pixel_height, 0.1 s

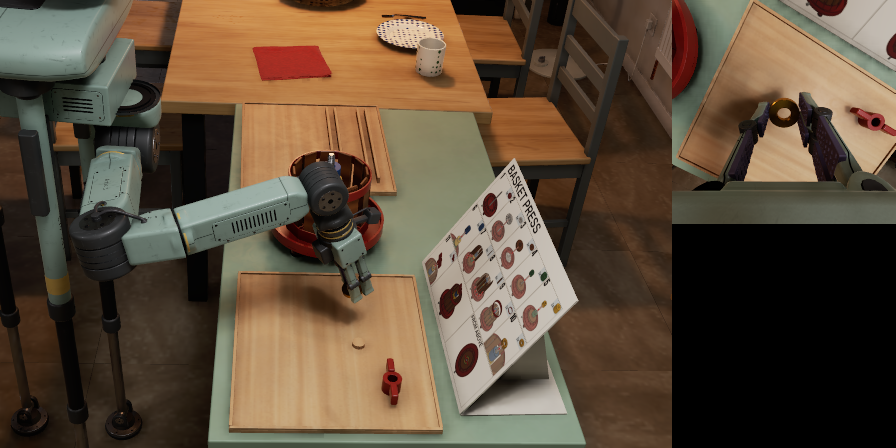R 104 1072 1289, 28 94 17, 54 -1 -84, 37. Base. Camera 1187, 4 59 81, 100 -7 0

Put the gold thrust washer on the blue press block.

R350251147497500506489 B500500500
